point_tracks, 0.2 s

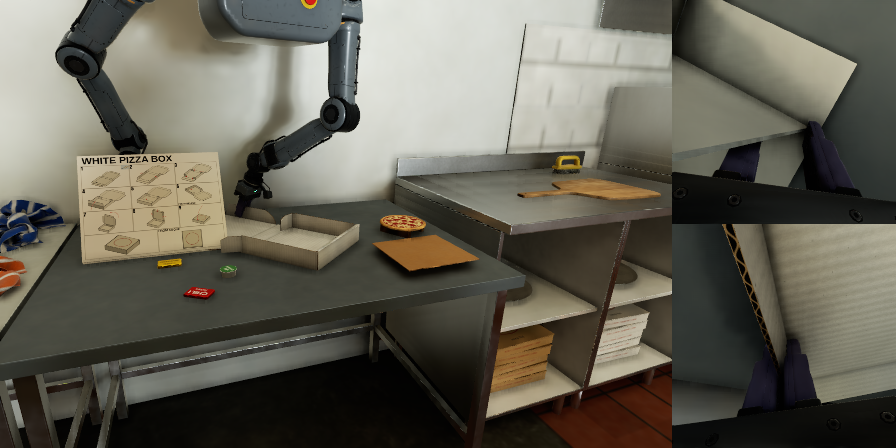R -350 -42 1507, -41 82 40, -43 21 -88, 9. L -651 21 1262, -10 99 -4, -60 -3 80, 40. Base. Camera 461, 2 -95 -31
0: (250.2, 183.5, 1.459)
1: (242.0, 210.9, 1.520)
2: (237.0, 212.4, 1.495)
10: (127.3, 190.9, 1.266)
11: (120.9, 229.3, 1.286)
12: (124.4, 230.1, 1.238)
base: (0.000, 0.000, 0.000)

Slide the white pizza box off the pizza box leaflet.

0: (254.6, 183.4, 1.472)
1: (247.7, 210.6, 1.534)
2: (244.2, 212.0, 1.517)
10: (120.6, 193.3, 1.251)
11: (111.3, 231.8, 1.266)
12: (114.1, 232.7, 1.217)
